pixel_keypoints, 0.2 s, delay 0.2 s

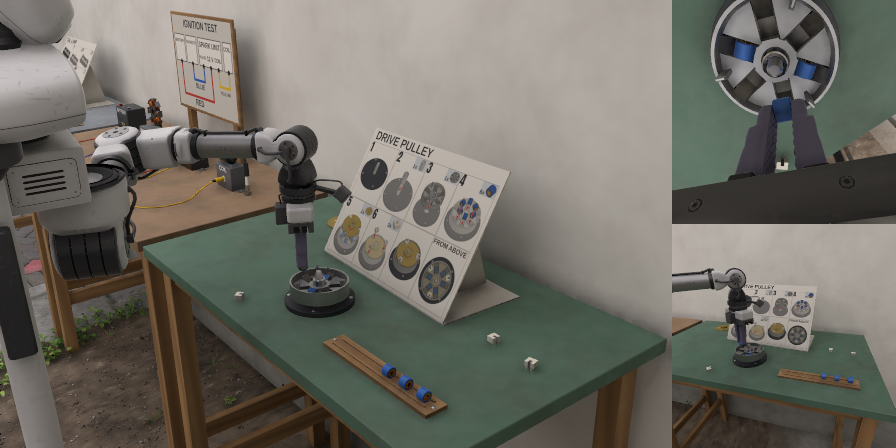R -66 66 1428, 3 93 35, 9 35 -93, 14. Base. Camera 676, -4 -93 -37

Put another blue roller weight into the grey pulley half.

R462467501465550499465559503 B500500500
